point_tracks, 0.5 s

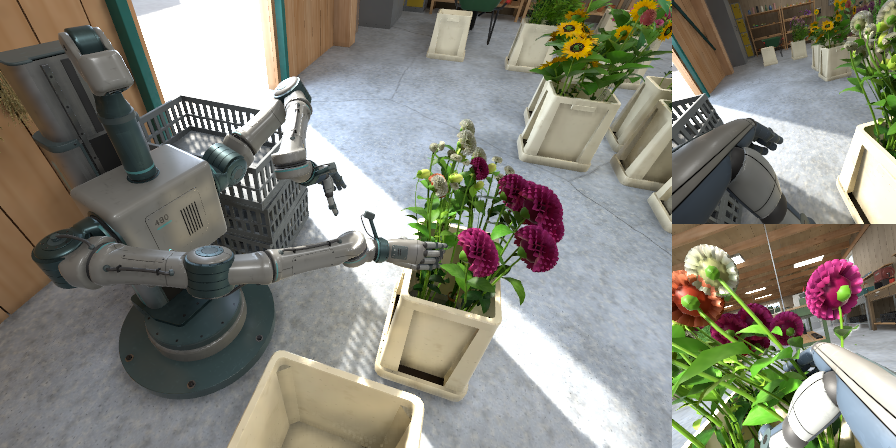R 247 56 914, 65 -4 76, 75 15 -64, 74, tips 14 6 122, 21 97 121, 5 92 123, -12 90 119, -28 103 97. L 8 -74 946, 42 72 56, -18 67 -72, 93, tips 15 10 122, 21 -103 119, 4 -105 123, -13 -106 119, -28 -102 98. Camera 1146, 2 -73 -68
0: (403.5, 247.6, 0.823)
1: (410.0, 240.5, 0.944)
2: (441.8, 246.9, 0.884)
3: (0.014, 0.006, 0.122)
4: (0.021, 0.097, 0.121)
5: (0.005, 0.092, 0.123)
6: (-0.012, 0.090, 0.119)
7: (-0.028, 0.103, 0.097)
10: (319.1, 162.0, 0.879)
11: (334.1, 209.5, 0.906)
12: (341.2, 185.0, 0.987)
13: (0.015, 0.010, 0.122)
14: (0.021, -0.103, 0.119)
15: (0.004, -0.105, 0.123)
16: (-0.013, -0.106, 0.119)
17: (-0.028, -0.102, 0.098)

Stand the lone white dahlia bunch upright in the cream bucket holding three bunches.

0: (403.5, 247.7, 0.823)
1: (407.8, 240.1, 0.949)
2: (444.3, 247.6, 0.879)
3: (0.014, -0.004, 0.122)
4: (0.021, 0.104, 0.119)
5: (0.005, 0.101, 0.123)
6: (-0.012, 0.100, 0.119)
7: (-0.028, 0.110, 0.092)
10: (319.1, 162.1, 0.879)
11: (334.1, 209.6, 0.906)
12: (341.2, 185.0, 0.987)
